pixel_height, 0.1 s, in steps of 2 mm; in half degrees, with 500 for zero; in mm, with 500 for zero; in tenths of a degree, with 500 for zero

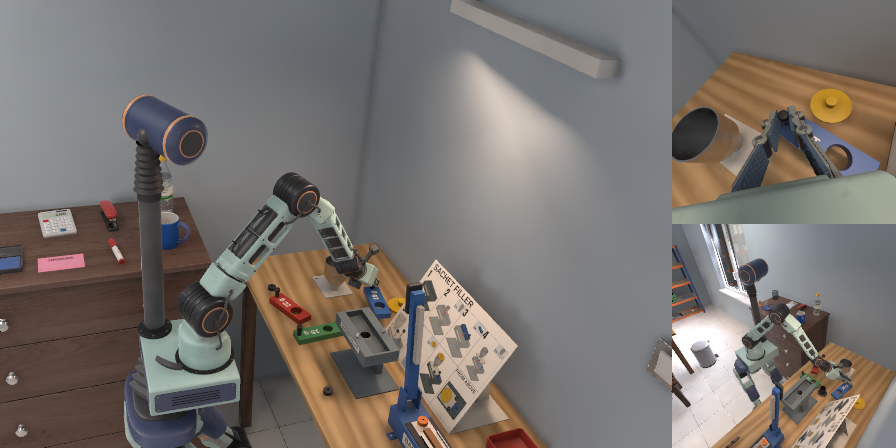R 232 1227 1863, 36 66 66, 88 1 -48, 16. Base. Camera 2099, 4 48 88, 100 -9 0

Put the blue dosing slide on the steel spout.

R377272457499525500484
